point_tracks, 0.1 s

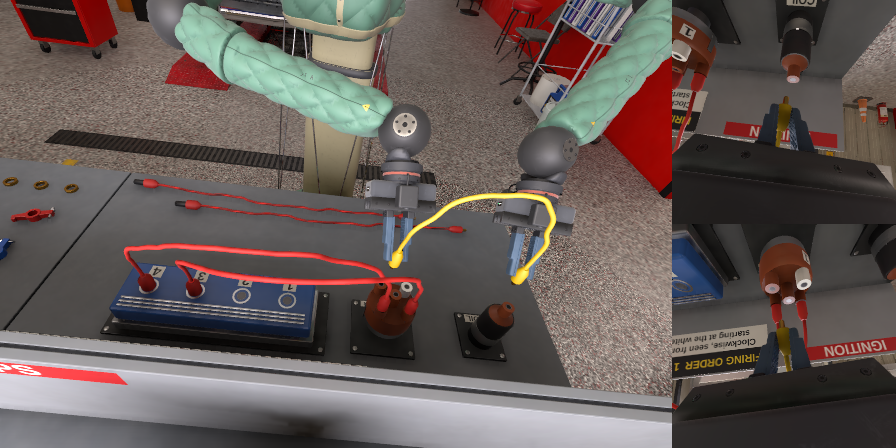R 102 51 562, -6 100 2, 99 6 14, 16. L 320 80 571, -21 98 2, 97 21 -13, 16. Base. Camera 642, 10 -69 -72
0: (399.7, 182.5, 0.560)
1: (384.6, 252.3, 0.560)
2: (405.0, 253.3, 0.565)
10: (534.4, 201.6, 0.569)
11: (530.1, 271.7, 0.569)
12: (508.3, 267.0, 0.574)
base: (0.000, 0.000, 0.000)

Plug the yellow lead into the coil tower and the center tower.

0: (405.5, 198.3, 0.570)
1: (395.7, 267.4, 0.566)
2: (407.0, 268.0, 0.568)
10: (534.9, 215.9, 0.578)
11: (527.4, 284.2, 0.575)
12: (515.6, 281.7, 0.576)
base: (0.000, 0.000, -0.001)
